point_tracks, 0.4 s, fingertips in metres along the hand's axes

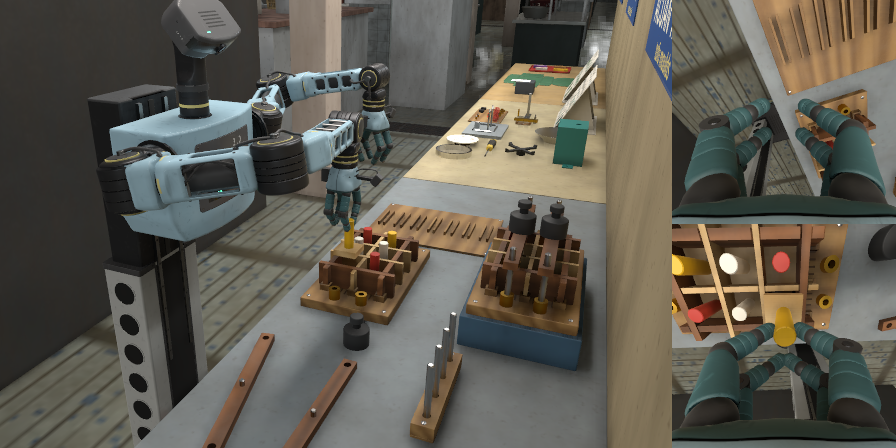R 15 -5 1354, -3 93 37, -40 33 -86, 15, tips 19 -15 130, 19 16 131, -19 6 127, -19 -4 127. L 101 -187 1649, 0 92 40, 73 27 -63, 28, tips 18 22 131, 19 -22 131, -19 -22 131, -19 21 131. Base. Camera 693, 0 -92 -39
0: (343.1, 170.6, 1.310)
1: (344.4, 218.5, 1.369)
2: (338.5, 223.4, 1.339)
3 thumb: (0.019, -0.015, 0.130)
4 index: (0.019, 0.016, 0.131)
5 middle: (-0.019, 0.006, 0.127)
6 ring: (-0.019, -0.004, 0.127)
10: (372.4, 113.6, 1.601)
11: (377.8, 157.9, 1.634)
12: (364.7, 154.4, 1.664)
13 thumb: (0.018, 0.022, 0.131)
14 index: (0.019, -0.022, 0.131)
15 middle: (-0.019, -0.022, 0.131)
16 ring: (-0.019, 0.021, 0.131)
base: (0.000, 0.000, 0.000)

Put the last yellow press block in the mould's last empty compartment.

0: (343.1, 174.2, 1.314)
1: (343.2, 222.7, 1.367)
2: (339.9, 225.6, 1.350)
3 thumb: (0.019, -0.006, 0.127)
4 index: (0.020, -0.003, 0.123)
5 middle: (-0.019, 0.001, 0.125)
6 ring: (-0.019, 0.001, 0.125)
10: (372.4, 113.6, 1.601)
11: (377.8, 157.9, 1.634)
12: (364.6, 154.4, 1.664)
13 thumb: (0.018, 0.023, 0.131)
16 ring: (-0.019, 0.022, 0.131)
